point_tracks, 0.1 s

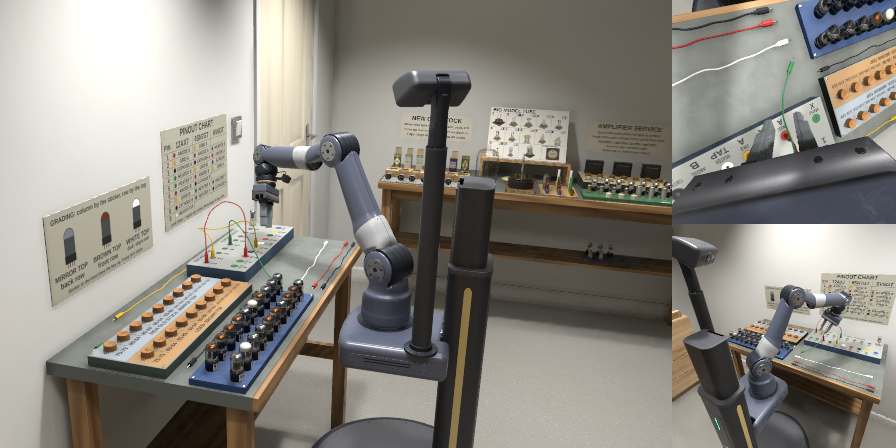R -226 -3 2048, 2 99 -14, -30 -13 -95, 29. Base. Camera 767, 3 -96 -29
0: (265.3, 185.9, 2.065)
1: (268.3, 223.2, 2.071)
2: (262.2, 221.2, 2.024)
base: (0.000, 0.000, 0.000)

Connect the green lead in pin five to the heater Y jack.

0: (266.5, 188.9, 2.033)
1: (273.0, 226.4, 2.034)
2: (264.8, 224.5, 1.990)
